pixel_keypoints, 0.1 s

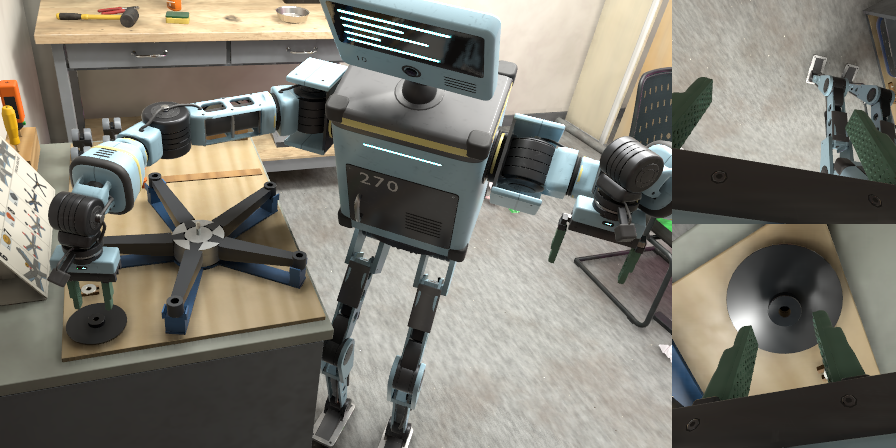R -467 150 1181, -10 81 59, -99 -5 -10, 46. L 449 74 1097, -9 81 58, -92 -29 25, 110. Base. Camera 930, 9 -81 -58

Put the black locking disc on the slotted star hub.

R252560514277631513243629513 L772478500 B500500500
